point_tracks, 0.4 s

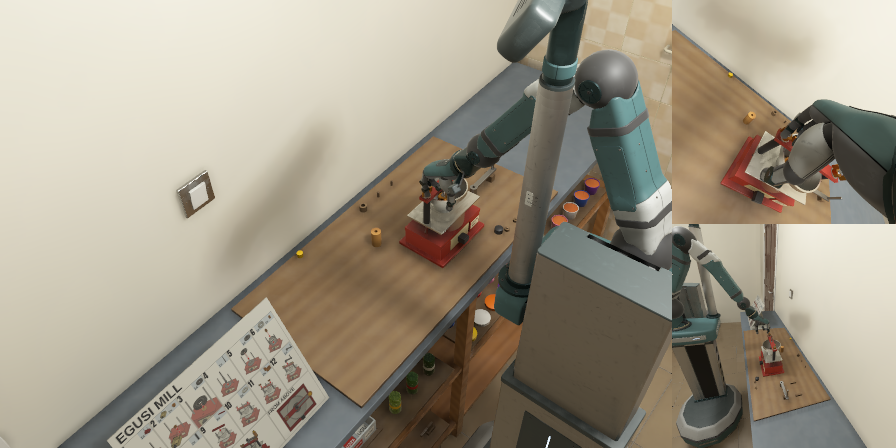R 249 -63 1627, 8 70 71, -67 -49 56, 38, tips 16 8 124, 15 79 125, 6 43 74. Base. Camera 1378, -8 -70 -71
0: (437.7, 160.3, 1.541)
1: (445.0, 203.2, 1.610)
2: (427.4, 192.2, 1.643)
3: (0.016, 0.008, 0.124)
4: (0.015, 0.079, 0.125)
5: (0.006, 0.043, 0.074)
base: (0.000, 0.000, 0.000)

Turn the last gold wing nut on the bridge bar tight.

0: (433.8, 159.1, 1.547)
1: (442.1, 202.3, 1.615)
2: (423.2, 190.6, 1.650)
3: (0.016, 0.009, 0.124)
4: (0.016, 0.089, 0.126)
